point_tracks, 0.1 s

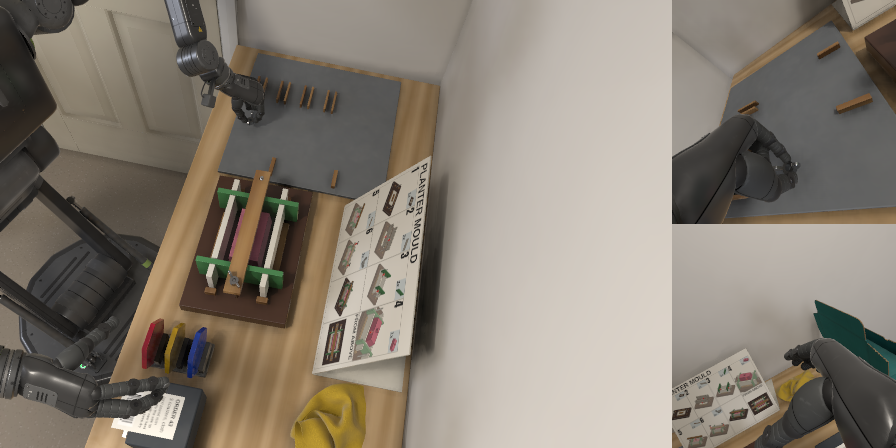R -277 180 748, 60 -25 76, 68 65 -32, 96, tips 15 -12 123, 21 106 124, 4 106 125, -13 107 122, -28 104 102. L -219 -269 1382, -9 48 87, -99 7 -14, 4, tips 15 -34 125, 16 -61 126, 6 -44 65, -10 -41 58, -22 -41 52. Base. Camera 1151, 10 -48 -87
0: (46.9, 396.6, 0.657)
1: (110.9, 323.4, 0.767)
2: (158.5, 385.0, 0.730)
3: (0.015, -0.012, 0.123)
4: (0.021, 0.106, 0.124)
5: (0.004, 0.106, 0.125)
6: (-0.013, 0.107, 0.122)
7: (-0.028, 0.104, 0.102)
10: (246.6, 84.6, 1.277)
11: (244.5, 117.8, 1.380)
12: (253.9, 117.4, 1.384)
13: (0.015, -0.034, 0.125)
14: (0.016, -0.061, 0.126)
15: (0.006, -0.044, 0.065)
16: (-0.010, -0.041, 0.058)
17: (-0.022, -0.041, 0.052)
base: (0.000, 0.000, 0.000)

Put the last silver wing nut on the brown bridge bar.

0: (46.8, 396.8, 0.657)
1: (110.8, 323.6, 0.767)
2: (158.3, 385.1, 0.730)
10: (250.7, 81.3, 1.236)
11: (250.6, 115.4, 1.341)
12: (258.7, 115.6, 1.342)
13: (0.016, -0.044, 0.122)
14: (0.017, -0.052, 0.123)
15: (0.006, -0.045, 0.064)
16: (-0.011, -0.042, 0.057)
17: (-0.021, -0.041, 0.052)
